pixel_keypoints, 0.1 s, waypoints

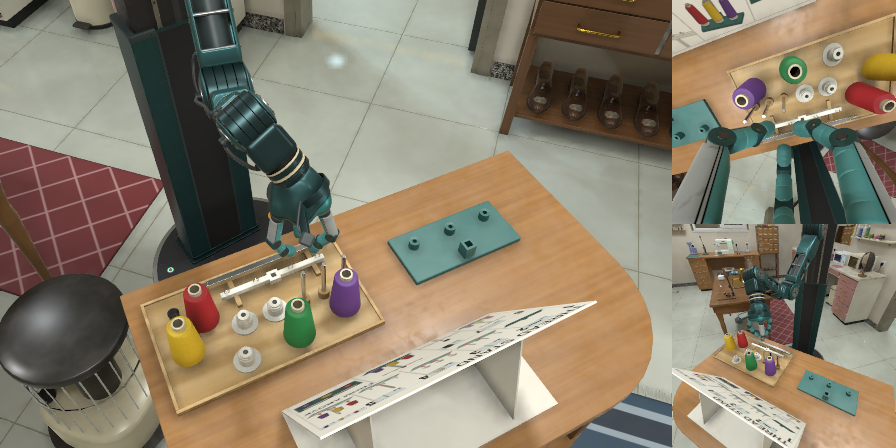R -57 28 953, -1 63 77, -94 -28 21, 25, tips 0 -21 152, 18 10 152, -18 10 152. Camera 950, 1 -63 -77

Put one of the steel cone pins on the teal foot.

R462460513478539512451527513t500500500i500500501m500500501
